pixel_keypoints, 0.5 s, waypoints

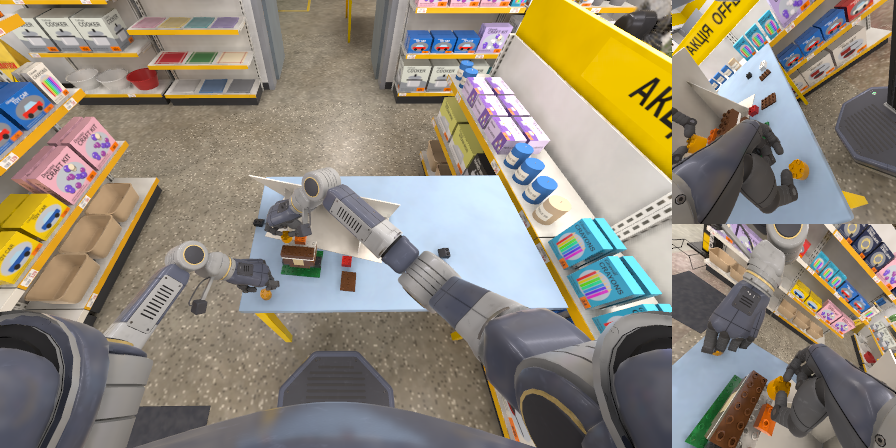R -145 32 710, 1 56 83, -100 -6 5, 8, tips 18 30 107, 18 62 108, 6 45 63, -10 43 56, -22 42 51. L -215 191 709, 0 56 83, -99 10 -6, 13, tips 17 -27 106, 17 -67 108, 6 -44 74, -10 -41 66, -22 -39 60. Base. Head 0 56. Camera 1512, 0 -56 -83

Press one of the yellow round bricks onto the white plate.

R442477501453514502447514501t500504498i501495497m500499501r499500500l501500500 L415572500422597500431595500t500500500i499500500m500500500r500500500l500500500 B500500500 E500497
